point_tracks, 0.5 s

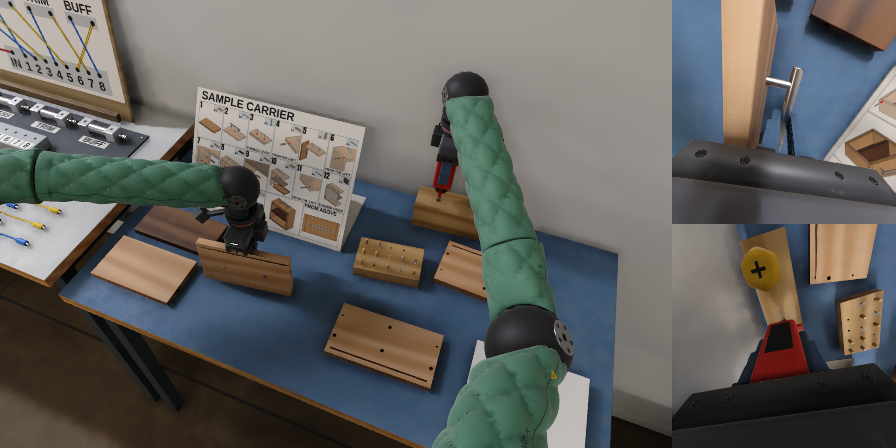R 249 -119 1107, -1 64 77, -32 72 -61, 42. L -190 72 1089, 0 68 74, 25 -71 65, 11. Base. Camera 931, 0 -65 -76
0: (454.9, 129.4, 1.015)
1: (446.7, 162.3, 1.126)
2: (441.7, 180.0, 1.088)
10: (242.7, 218.5, 1.000)
11: (252.8, 249.9, 1.099)
12: (247.8, 260.3, 1.079)
base: (0.000, 0.000, 0.000)

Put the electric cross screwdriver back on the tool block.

0: (453.9, 132.6, 1.022)
1: (446.4, 163.0, 1.137)
2: (440.3, 184.8, 1.090)
10: (242.7, 218.6, 1.000)
11: (251.9, 251.7, 1.095)
12: (248.7, 258.4, 1.082)
